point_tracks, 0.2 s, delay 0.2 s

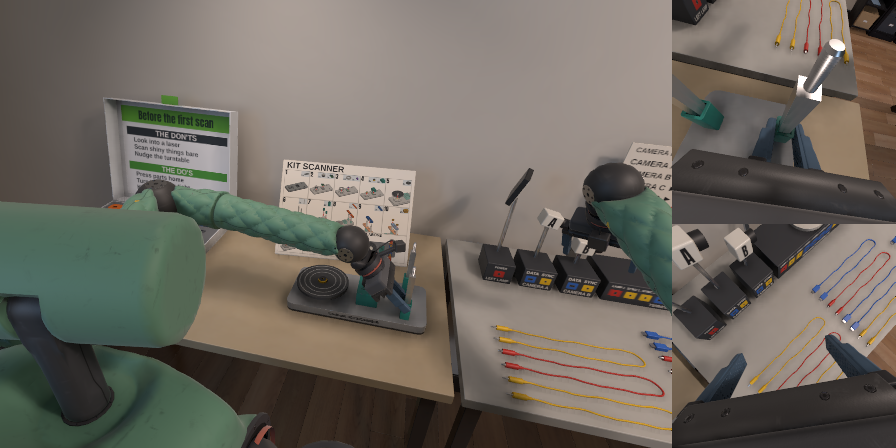R 570 71 788, 36 66 66, 71 26 -65, 110. L 170 196 895, 65 72 25, -20 48 -85, 23. Base. Camera 679, 6 -86 -50
0: (604.9, 219.0, 0.709)
1: (563.9, 246.7, 0.831)
2: (634.9, 266.1, 0.746)
10: (373.4, 269.2, 0.865)
11: (403.5, 308.5, 0.876)
12: (404.3, 296.8, 0.913)
base: (0.000, 0.000, 0.000)

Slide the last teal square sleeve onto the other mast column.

10: (374.0, 269.5, 0.865)
11: (403.5, 312.9, 0.865)
12: (404.7, 293.8, 0.925)
